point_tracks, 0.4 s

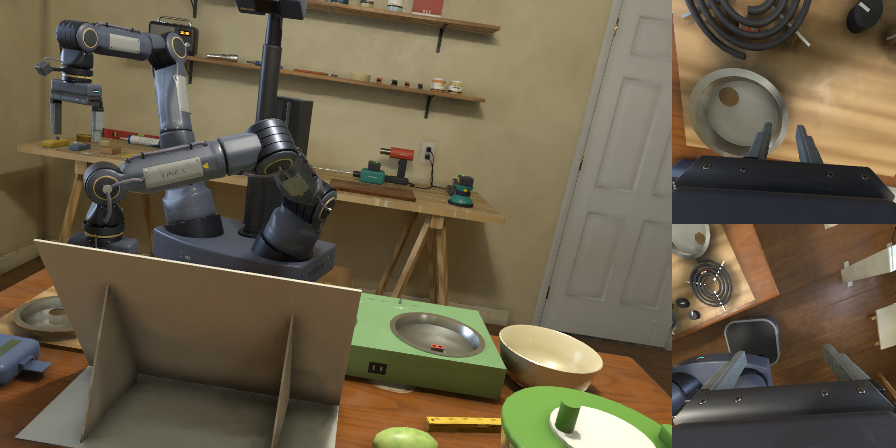R -627 -219 1274, -14 96 25, -93 -21 30, 110. L -438 142 987, -14 96 25, 99 12 7, 34. Base. Camera 502, 14 -96 -25
0: (75.9, 81.2, 1.245)
1: (96.4, 136.5, 1.255)
2: (54.4, 128.0, 1.294)
10: (102.6, 237.8, 0.957)
11: (115.7, 300.6, 0.989)
12: (86.1, 297.3, 0.985)
base: (0.000, 0.000, 0.000)

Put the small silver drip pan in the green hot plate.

0: (75.8, 81.2, 1.245)
1: (96.3, 136.5, 1.255)
2: (54.3, 128.0, 1.294)
10: (102.4, 241.6, 0.959)
11: (115.5, 304.1, 0.991)
12: (86.0, 300.9, 0.987)
